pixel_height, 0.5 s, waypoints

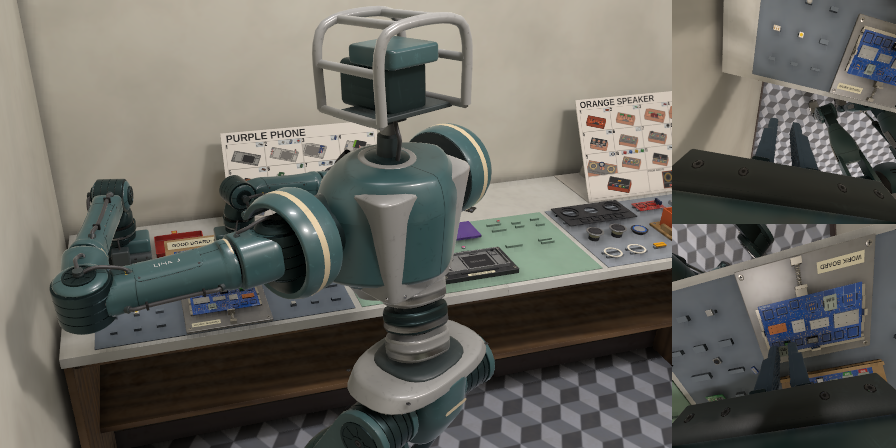R -207 893 1391, 0 100 0, -96 0 -27, 13. L -404 797 1178, 1 100 -1, 96 0 27, 18. Base. Camera 953, 0 48 88, 100 -1 0

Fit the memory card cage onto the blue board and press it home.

R223294041500500500498 B500500500
